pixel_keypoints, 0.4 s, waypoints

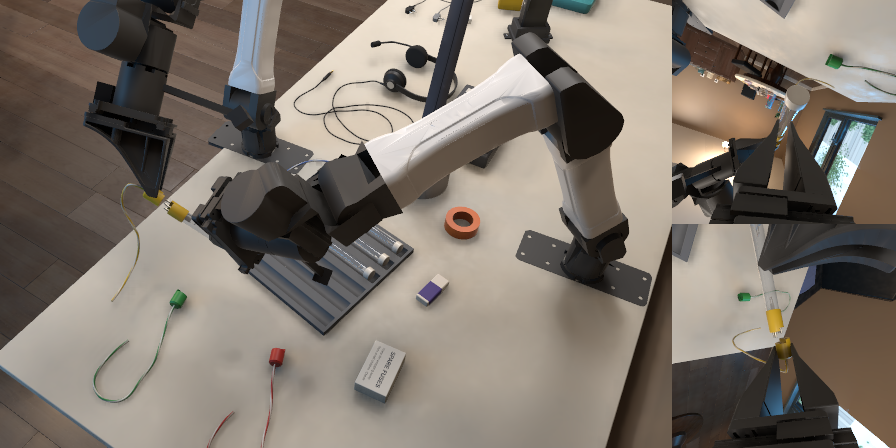R -233 -47 743, -26 96 11, 13 15 -98, 18. L -152 17 757, -77 -11 62, -45 80 -41, 14. Camera 724, 0 -66 -75

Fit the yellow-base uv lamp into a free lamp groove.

R345313503325447497322450510 L450536499380528502389507497
